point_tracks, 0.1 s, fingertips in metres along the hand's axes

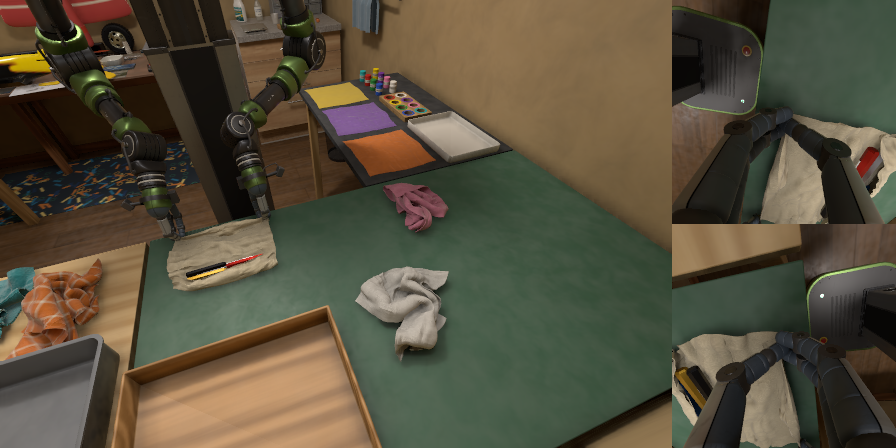R -431 31 822, 6 77 63, -24 -60 76, 0, tips 0 -3 144, 12 0 145, -12 4 147. L -206 -28 869, 7 77 63, 45 55 -71, 0, tips 0 3 145, 12 1 146, -12 -4 147. Base. Camera 600, -4 -71 -70
0: (156.4, 197.8, 0.745)
1: (175.1, 236.7, 0.814)
2: (176.3, 232.0, 0.829)
3 thumb: (0.000, -0.003, 0.144)
4 index: (0.012, 0.000, 0.145)
5 middle: (-0.012, 0.004, 0.147)
10: (252.9, 176.9, 0.793)
11: (263.9, 215.1, 0.862)
12: (261.9, 211.4, 0.877)
13 thumb: (0.000, 0.003, 0.145)
14 index: (0.012, 0.001, 0.146)
15 middle: (-0.012, -0.004, 0.147)
base: (0.000, 0.000, 0.000)

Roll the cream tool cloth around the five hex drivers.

0: (156.1, 198.1, 0.746)
1: (174.4, 238.2, 0.811)
2: (176.1, 231.0, 0.834)
3 thumb: (0.000, -0.018, 0.145)
4 index: (0.012, 0.016, 0.146)
5 middle: (-0.012, 0.017, 0.146)
10: (253.5, 177.2, 0.795)
11: (265.1, 216.1, 0.861)
12: (262.2, 210.6, 0.882)
13 thumb: (0.000, 0.018, 0.145)
14 index: (0.012, -0.016, 0.146)
15 middle: (-0.012, -0.016, 0.147)
